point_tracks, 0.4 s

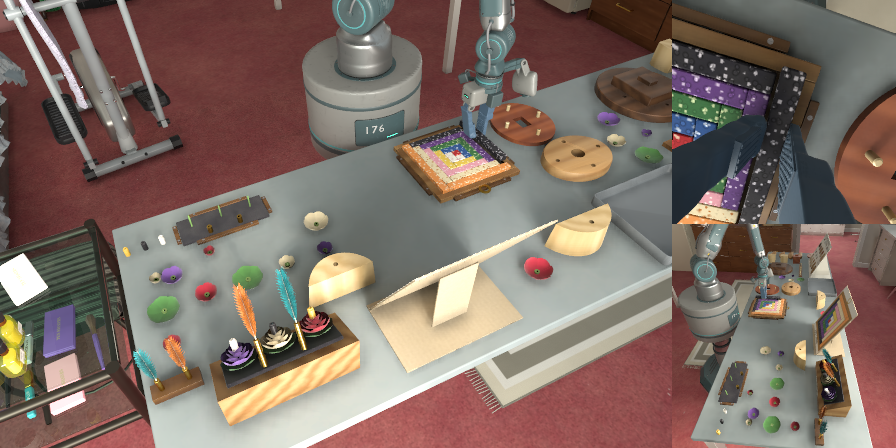R 381 -249 1344, 5 68 73, 91 -34 25, 18. Base. Camera 860, -5 -68 -73
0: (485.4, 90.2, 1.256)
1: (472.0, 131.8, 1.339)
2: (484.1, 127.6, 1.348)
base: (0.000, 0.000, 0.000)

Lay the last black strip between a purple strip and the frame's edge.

0: (485.6, 94.7, 1.253)
1: (473.2, 135.8, 1.337)
2: (483.4, 132.2, 1.345)
